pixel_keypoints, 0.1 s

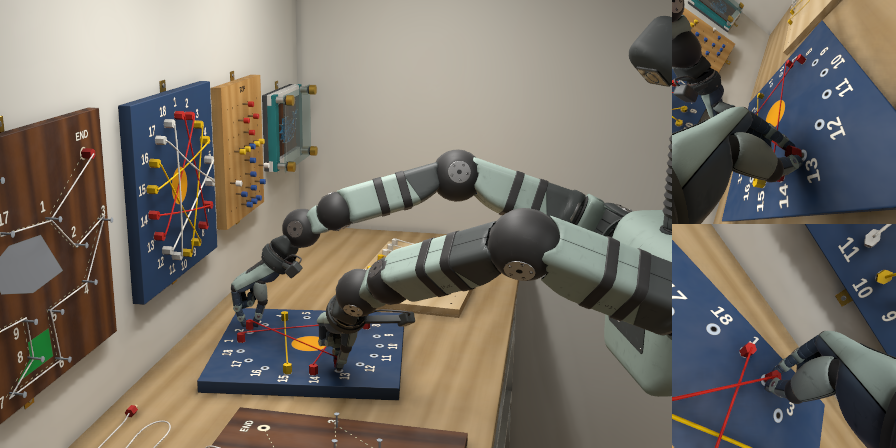R -160 178 1643, -1 97 24, -99 -3 10, 2, tips 12 29 105, 13 48 106, 5 38 53, -8 36 47. L 4 226 1480, -8 92 38, 29 39 -87, 1, tips 11 -29 104, 13 -49 106, 6 -37 53, -8 -36 47. Base. Camera 1482, -1 -96 -27

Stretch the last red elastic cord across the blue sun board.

R412552500418646500409645500t503521492i504481492m500500500r500500500 L507608502503708502501701499t504484495i504519492r500500500 B500500500
